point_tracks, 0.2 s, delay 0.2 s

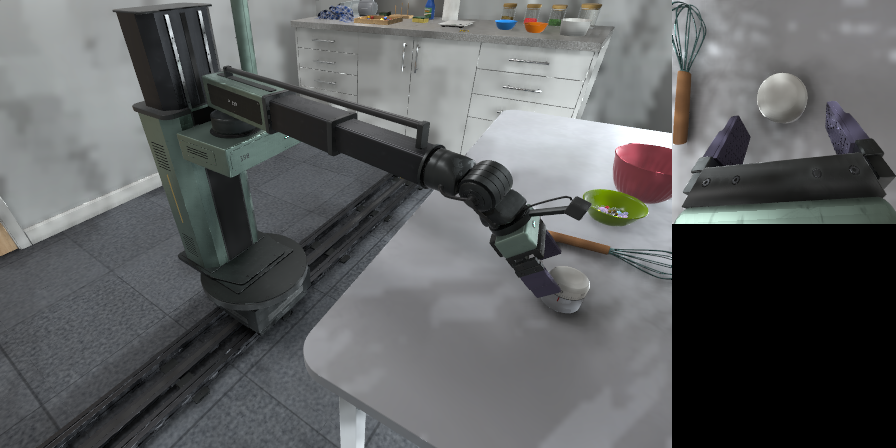R 361 76 627, 64 76 15, -45 52 -72, 94. Camera 496, -2 -81 -58
0: (505.6, 214.4, 0.609)
1: (546.3, 248.5, 0.668)
2: (543.7, 289.2, 0.586)

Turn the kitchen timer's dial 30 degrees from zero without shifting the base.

0: (530.4, 220.1, 0.593)
1: (570.1, 254.5, 0.652)
2: (570.8, 297.2, 0.570)
